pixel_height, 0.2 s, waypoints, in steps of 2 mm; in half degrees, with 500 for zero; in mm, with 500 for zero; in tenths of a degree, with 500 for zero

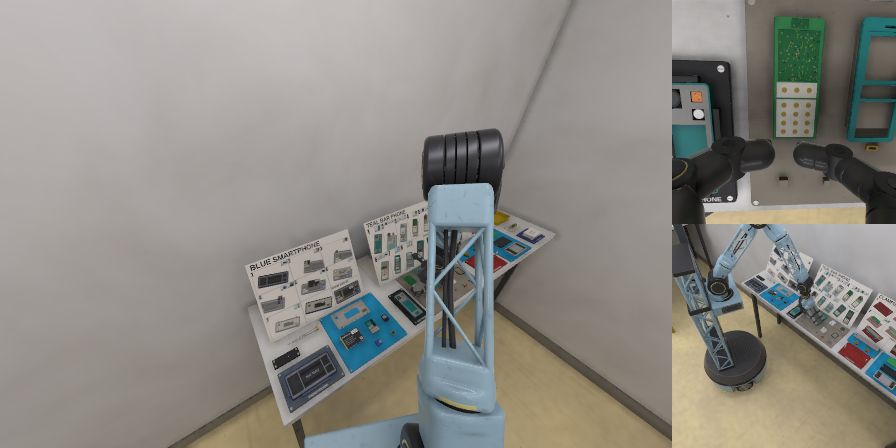R 378 778 633, 1 99 11, 87 -6 49, 15, tips 0 -20 158, 30 125 157, 0 18 160, -30 124 158. Base. Camera 1634, 0 56 83, 100 0 0

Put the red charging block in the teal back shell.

R434287430506501505501t500499500i500500500m500500500r500501499 B500500500
